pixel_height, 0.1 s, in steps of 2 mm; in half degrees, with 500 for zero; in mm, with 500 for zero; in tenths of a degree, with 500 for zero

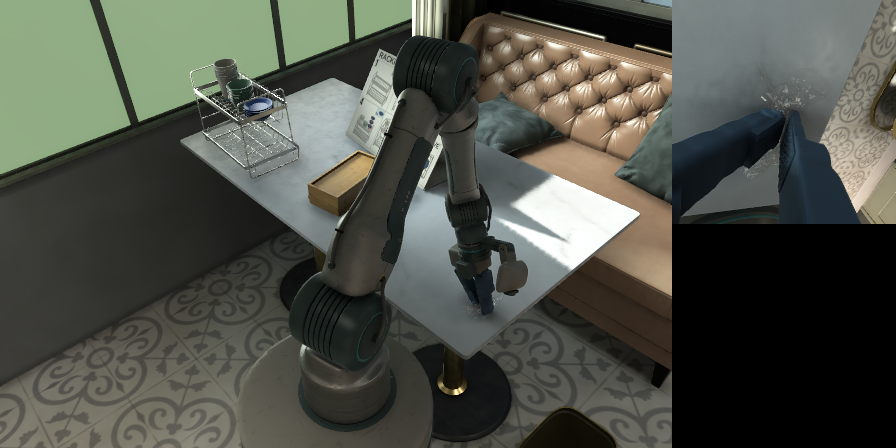R 265 955 889, 19 95 -25, 59 -31 -74, 2. Base. Camera 1717, -4 62 79, 100 7 0

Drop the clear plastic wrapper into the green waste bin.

R484307380499500500498 B500500500
